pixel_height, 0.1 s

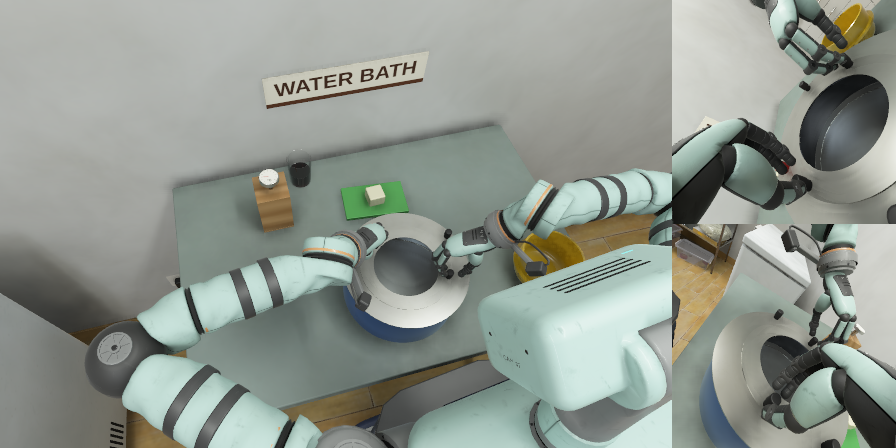R 225 728 343, 0 99 -14, -99 2 16, 18, tips 13 24 105, 18 54 105, 3 55 105. L 71 727 388, 0 97 25, -68 19 -70, 17, tips 13 -25 104, 18 -54 105, 3 -55 105. Base. Camera 870, 1 85 52, 100 -1 0

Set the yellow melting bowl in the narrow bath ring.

R467262166506494500499t500501500i500500500m500499500 L382242168500506504501t500500500i500500500m500500500 B500500500
